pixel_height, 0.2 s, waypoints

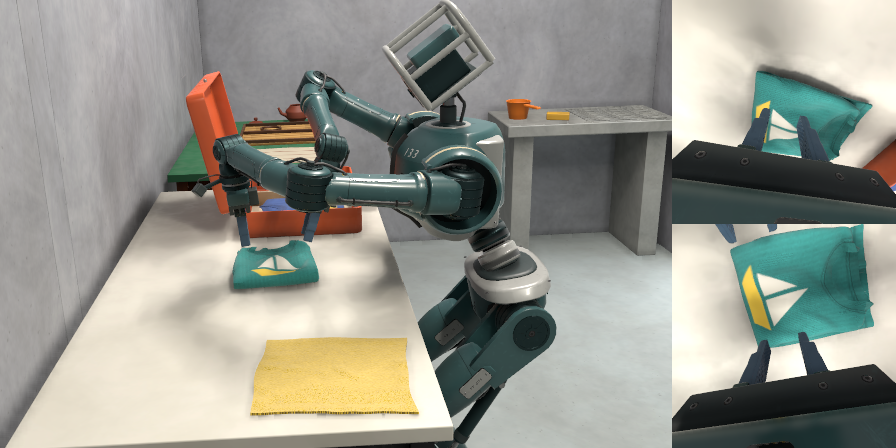R -85 582 1748, -30 95 -3, -14 -1 99, 40. L -229 579 1721, 9 100 1, -14 1 99, 39. Base. Camera 688, -1 31 95, 100 3 0

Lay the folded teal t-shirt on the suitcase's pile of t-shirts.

R308240095499499500500 L244245098500500499500 B500500500
